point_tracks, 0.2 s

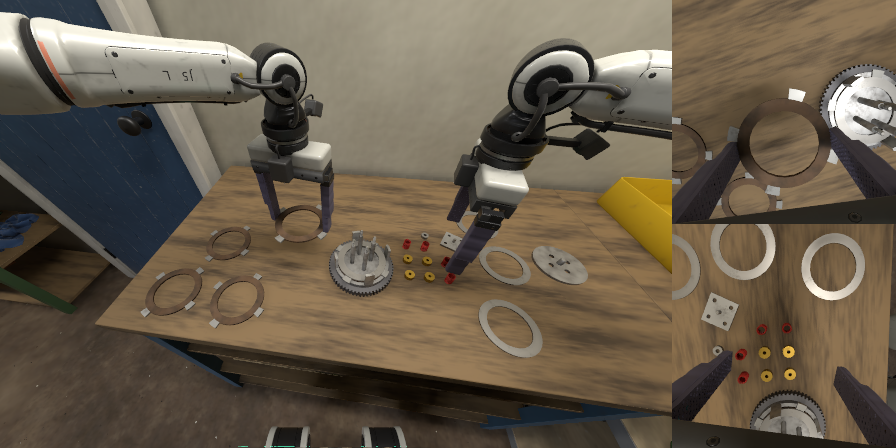R 223 28 420, 1 70 71, -34 67 -65, 121. L -75 -11 473, 0 70 72, 95 22 -21, 107. Base. Head 0 46. Camera 456, 0 -70 -72
0: (484.0, 185.5, 0.334)
1: (453.9, 213.6, 0.466)
2: (454.3, 268.3, 0.374)
10: (291.6, 168.2, 0.388)
11: (328.1, 224.3, 0.460)
12: (272.7, 211.6, 0.487)
base: (0.000, 0.000, 0.000)
head: (-0.001, 0.799)

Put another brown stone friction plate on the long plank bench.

0: (444.4, 181.1, 0.340)
1: (425.3, 210.0, 0.472)
2: (418.8, 263.0, 0.380)
10: (272.6, 176.7, 0.413)
11: (307.7, 228.5, 0.486)
12: (260.5, 216.5, 0.512)
head: (-0.001, 0.796)
